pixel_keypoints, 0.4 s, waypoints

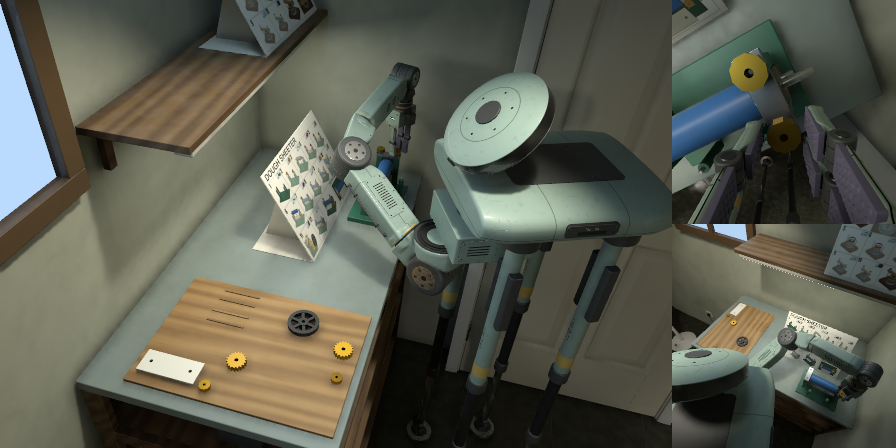R 199 -247 1825, -3 79 61, 70 -42 58, 32. Base. Camera 1082, 3 -79 -61

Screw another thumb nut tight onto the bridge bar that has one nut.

R564335499562392497559379502 B500500500
